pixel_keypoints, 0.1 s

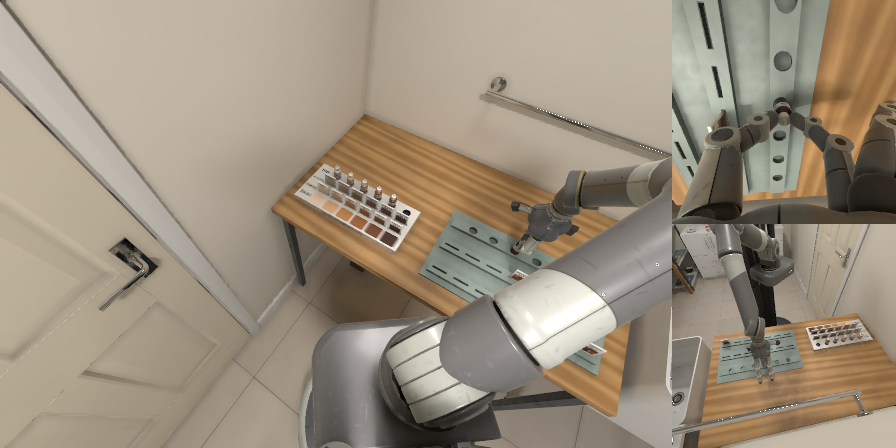R 584 56 936, 5 49 87, 56 -73 38, 13, tips 0 -19 176, 30 121 160, 0 17 179, -30 125 157. Base. Camera 893, 0 -55 -84

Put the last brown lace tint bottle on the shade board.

R707497500685530503687522498t500512495i500497503m500482491r500493506 B500500500
